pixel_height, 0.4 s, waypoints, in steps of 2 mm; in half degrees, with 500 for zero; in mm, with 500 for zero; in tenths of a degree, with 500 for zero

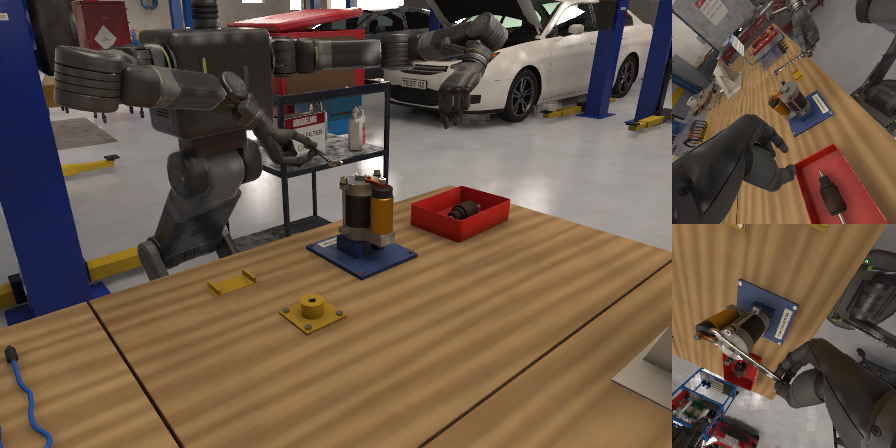R -60 281 1116, 93 15 33, -12 99 -11, 0, tips 15 40 124, 24 55 125, 6 54 124, -10 43 56, -22 42 51. L 272 241 1195, 0 100 0, 72 0 69, 10, tips 15 -29 124, 15 -65 125, 6 -43 74, -10 -40 66, -21 -39 60. Base. Camera 1312, -1 39 92, 100 2 0

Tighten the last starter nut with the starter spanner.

R325148511500525498500t499513495i498493497m500496498r500500500l501499501 L451121535500500500499t500500500i500500500m500500500r500500500l501500500 B500500500
